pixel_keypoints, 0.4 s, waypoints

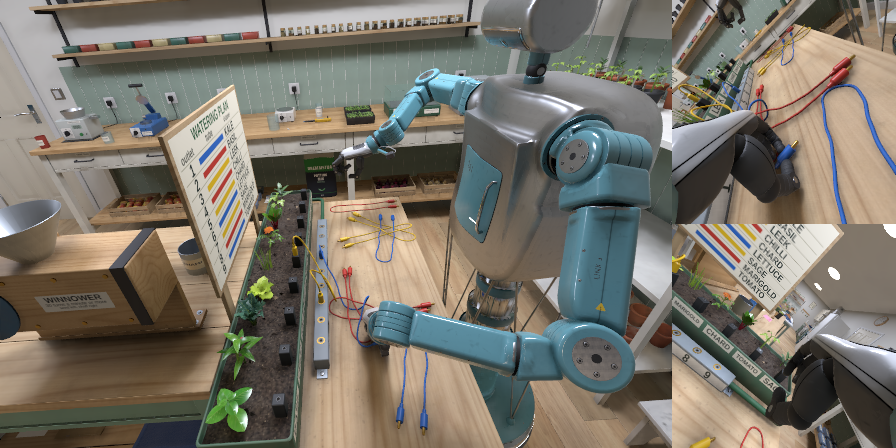R 29 -166 1140, -30 81 51, -95 -23 -19, 12, tips 17 28 106, 18 66 108, 6 44 74. L 100 286 759, 7 84 54, 29 50 -82, 4, tips 17 -33 106, 18 -61 108, 6 -43 74. Base. Camera 652, -7 -84 -54

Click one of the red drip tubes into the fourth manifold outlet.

R518383500512432501502426499t500499501i500500500m500500500 L541625500542682504540674496t501488493i503514492m500500497 B500500500
